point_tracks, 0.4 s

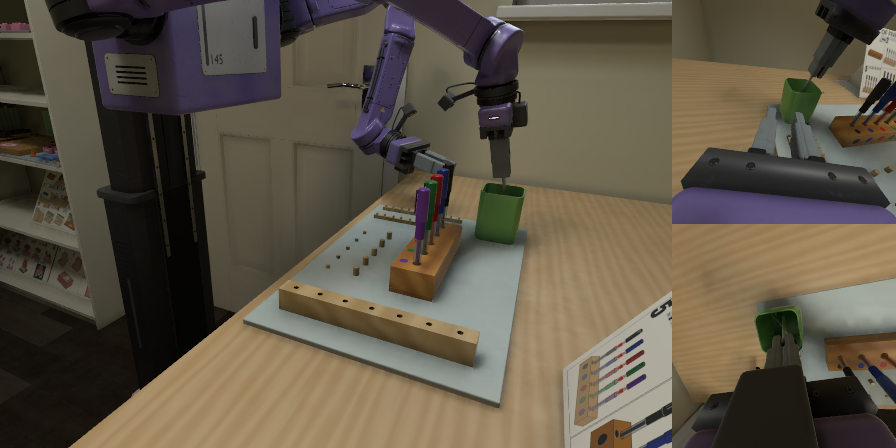R 299 -98 769, 22 89 41, -42 47 -78, 5. L 233 -118 909, 73 45 -52, -67 27 -70, 24. Base. Camera 333, 2 -93 -37
0: (496.0, 101.9, 0.720)
1: (501.4, 166.0, 0.778)
2: (499.9, 171.0, 0.759)
10: (399.1, 147.6, 0.971)
11: (439.2, 169.4, 0.894)
12: (449.2, 165.8, 0.924)
base: (0.000, 0.000, 0.000)

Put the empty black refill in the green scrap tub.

0: (494.5, 108.1, 0.724)
1: (501.0, 169.8, 0.788)
2: (498.5, 178.0, 0.757)
10: (399.1, 147.5, 0.971)
11: (439.2, 169.4, 0.893)
12: (449.2, 165.8, 0.924)
